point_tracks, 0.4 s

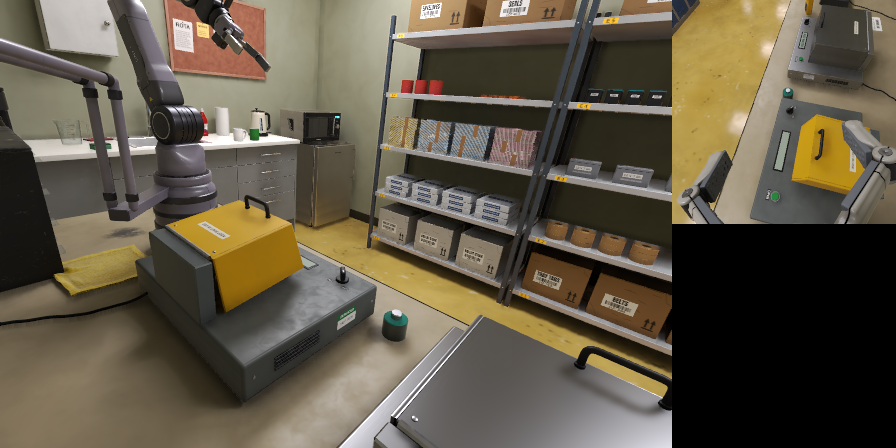R -164 -330 668, 63 76 -13, -33 11 -94, 92. Camera 436, 6 -93 -36
0: (219.9, 19.9, 0.684)
1: (268.7, 69.3, 0.720)
2: (237.6, 49.7, 0.615)

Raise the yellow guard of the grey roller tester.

0: (229.5, 44.6, 0.666)
1: (283.7, 86.7, 0.689)
2: (242.5, 83.1, 0.601)
